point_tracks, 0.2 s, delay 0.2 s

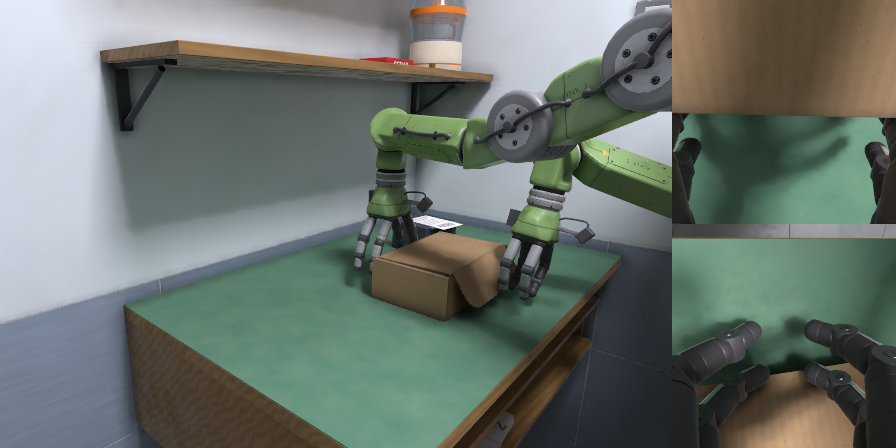R 332 115 851, -22 96 16, -63 -1 -78, 30, tips 18 -23 147, 18 22 146, -18 23 146, -18 -20 145. L 106 69 965, -1 97 26, -65 19 -73, 126, tips 18 74 147, 18 -74 146, -18 -74 146, -18 74 146. Base. Camera 366, 1 -97 -26
0: (537.4, 222.8, 0.832)
1: (522.4, 285.2, 0.871)
2: (513.5, 287.7, 0.832)
3: (0.018, -0.023, 0.147)
4: (0.018, 0.022, 0.146)
5: (-0.018, 0.023, 0.146)
6: (-0.018, -0.020, 0.145)
10: (389.1, 199.1, 0.934)
11: (365.3, 265.3, 0.911)
12: (406.0, 248.3, 1.018)
13: (0.018, 0.074, 0.147)
14: (0.018, -0.074, 0.146)
15: (-0.018, -0.074, 0.146)
16: (-0.018, 0.074, 0.146)
base: (0.000, 0.000, 0.000)

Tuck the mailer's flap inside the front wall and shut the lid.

0: (535.1, 221.8, 0.834)
1: (516.1, 282.4, 0.878)
2: (507.4, 284.9, 0.839)
3: (0.018, -0.023, 0.146)
6: (-0.018, -0.027, 0.148)
10: (389.0, 199.4, 0.934)
11: (365.2, 265.6, 0.911)
12: (406.0, 248.6, 1.019)
15: (-0.018, -0.073, 0.146)
